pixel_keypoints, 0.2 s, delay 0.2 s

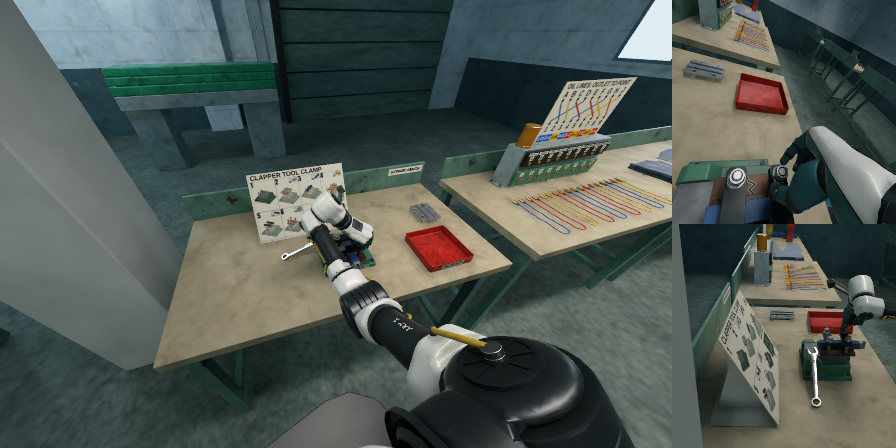R 90 65 813, 5 59 81, 98 14 -16, 15, tips 15 26 124, 15 68 125, 7 44 74, -10 40 66, -21 39 60. Base. Camera 1568, 0 -76 -65

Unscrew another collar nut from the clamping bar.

R525496499521524497527526499t500503500i500495500m500500499r500500500l500500500 B500500500
